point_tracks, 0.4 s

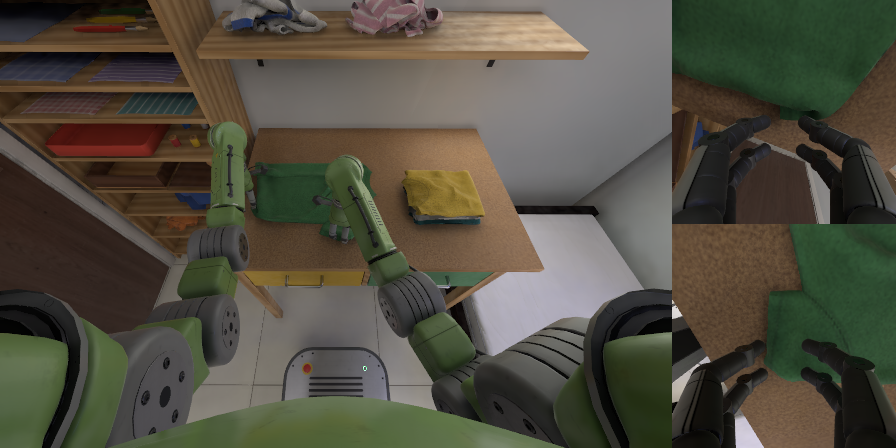R 22 20 773, 1 54 84, 30 -81 51, 40, tips 19 -28 147, 18 28 147, -18 28 147, -18 -28 147. L -307 -74 830, -11 58 81, 43 76 -49, 30, tips 18 23 147, 18 -23 147, -18 -23 147, -18 23 147. Base. Head 0 57. Camera 1502, 0 -54 -84
0: (342.6, 206.9, 0.672)
1: (339.1, 237.2, 0.758)
2: (344.4, 221.7, 0.788)
3: (0.019, -0.028, 0.147)
4: (0.018, 0.028, 0.147)
5: (-0.018, 0.028, 0.147)
6: (-0.018, -0.028, 0.147)
10: (237.5, 175.5, 0.734)
11: (246.9, 206.7, 0.818)
12: (243.2, 196.3, 0.842)
13: (0.018, 0.023, 0.147)
14: (0.018, -0.023, 0.147)
15: (-0.018, -0.023, 0.147)
16: (-0.018, 0.023, 0.147)
base: (0.000, 0.000, 0.000)
head: (-0.001, 1.000)

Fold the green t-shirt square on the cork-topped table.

0: (340.1, 213.5, 0.678)
1: (337.4, 241.3, 0.767)
2: (341.7, 228.6, 0.792)
3: (0.019, -0.022, 0.146)
4: (0.018, 0.021, 0.145)
5: (-0.018, 0.020, 0.145)
6: (-0.018, -0.020, 0.145)
10: (237.6, 178.8, 0.748)
11: (246.8, 209.1, 0.833)
12: (243.3, 198.8, 0.857)
16: (-0.018, 0.022, 0.147)
